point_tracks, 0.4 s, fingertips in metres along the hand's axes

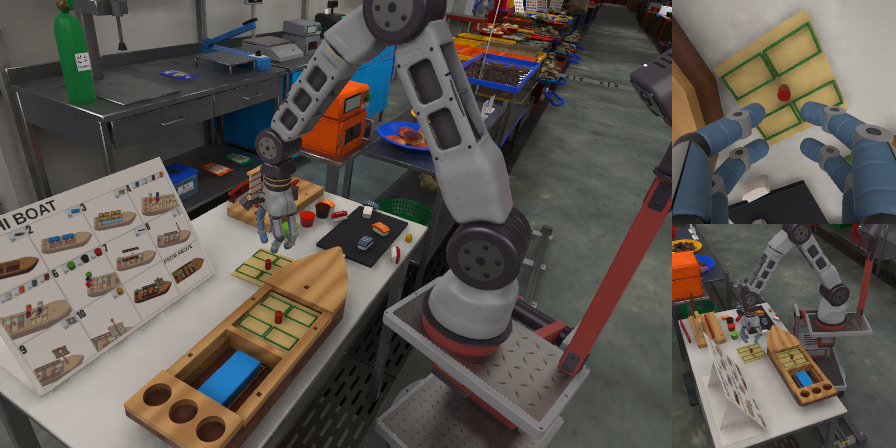R -146 41 1070, -10 85 52, -59 -47 66, 30, tips 18 -23 147, 18 22 147, -18 23 147, -18 -23 147. Base. Camera 1507, 10 -85 -52
0: (276.2, 196.3, 1.007)
1: (280.1, 244.9, 1.053)
2: (269.9, 234.8, 1.086)
3 thumb: (0.018, -0.023, 0.147)
4 index: (0.018, 0.022, 0.147)
5 middle: (-0.018, 0.023, 0.147)
6 ring: (-0.018, -0.023, 0.147)
base: (0.000, 0.000, 0.000)

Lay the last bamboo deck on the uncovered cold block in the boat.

0: (275.2, 210.8, 1.027)
1: (278.9, 257.7, 1.074)
2: (269.1, 247.6, 1.106)
3 thumb: (0.018, -0.022, 0.147)
5 middle: (-0.018, 0.022, 0.147)
6 ring: (-0.018, -0.021, 0.147)
